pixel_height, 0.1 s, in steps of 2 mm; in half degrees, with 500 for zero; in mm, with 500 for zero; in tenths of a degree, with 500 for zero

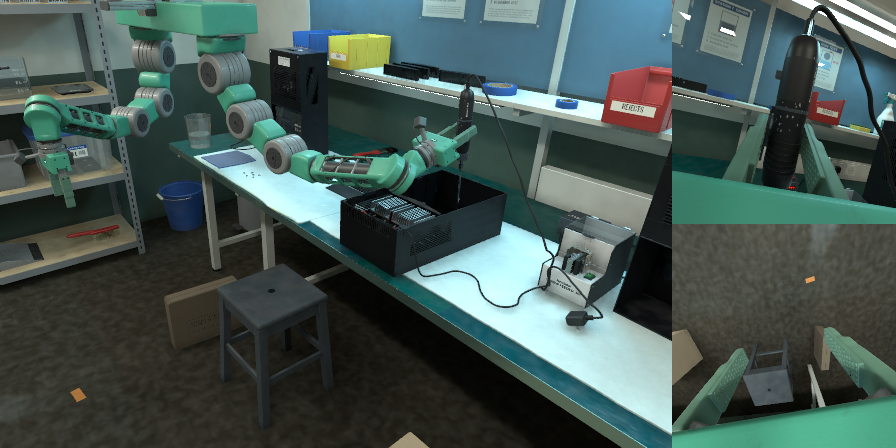R -782 556 1299, 0 100 0, -69 0 72, 104. L 342 320 1229, 79 -36 49, 53 0 -85, 39. Base. Camera 1454, 0 44 90, 100 -1 0

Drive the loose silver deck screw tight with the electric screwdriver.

R063196449 L467125568500500500491 B500500500
